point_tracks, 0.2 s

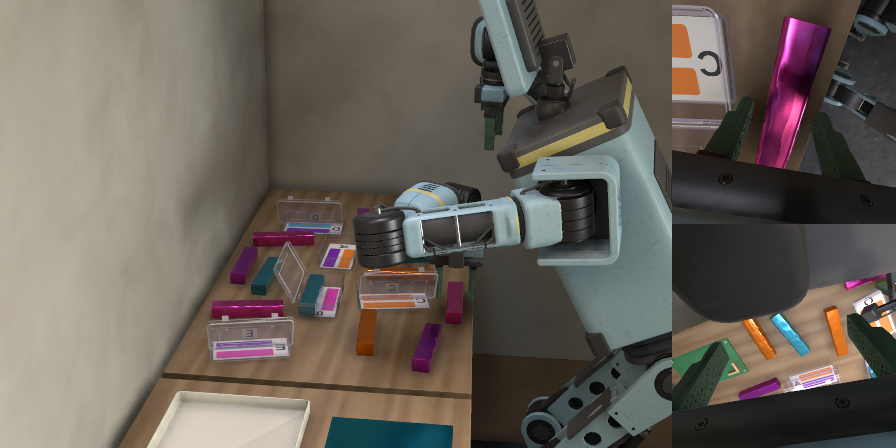R 348 -192 2193, 0 93 37, -29 35 -89, 110. L 253 147 2114, 0 93 36, 99 5 -13, 55. Base. Camera 950, 0 -93 -37
0: (495.7, 82.6, 2.149)
1: (496.9, 128.1, 2.251)
2: (487.9, 144.2, 2.135)
10: (456.3, 240.1, 2.071)
11: (471.7, 293.3, 2.109)
12: (436.4, 291.3, 2.119)
base: (0.000, 0.000, 0.000)

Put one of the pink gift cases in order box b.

10: (456.3, 240.1, 2.071)
11: (466.2, 292.9, 2.111)
12: (441.8, 291.5, 2.118)
